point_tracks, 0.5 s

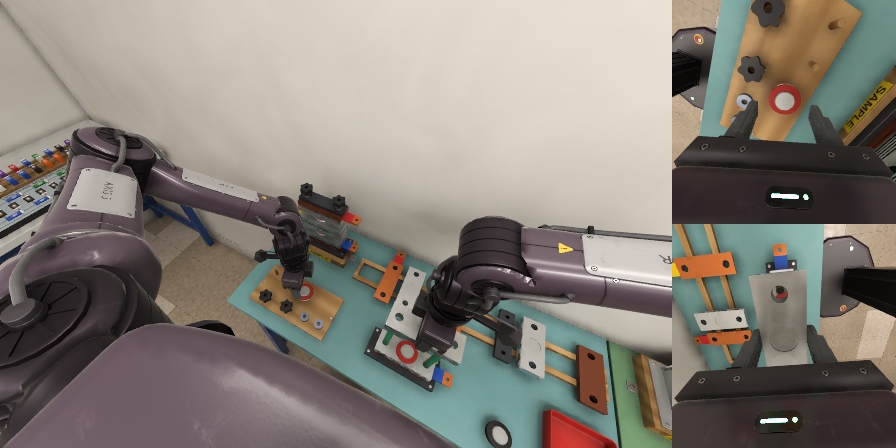R 182 215 509, 1 64 77, -49 68 -55, 56. L -106 177 751, 0 64 77, 15 -76 63, 67. Base. Camera 778, 0 -64 -77
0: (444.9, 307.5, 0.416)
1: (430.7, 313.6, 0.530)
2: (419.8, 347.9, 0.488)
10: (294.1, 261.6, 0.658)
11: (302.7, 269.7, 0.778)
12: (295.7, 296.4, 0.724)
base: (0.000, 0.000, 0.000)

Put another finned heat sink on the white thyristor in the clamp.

0: (437.7, 315.9, 0.447)
1: (425.0, 322.0, 0.557)
2: (415.8, 350.5, 0.521)
10: (294.3, 261.8, 0.658)
11: (302.9, 269.9, 0.778)
12: (295.8, 296.6, 0.723)
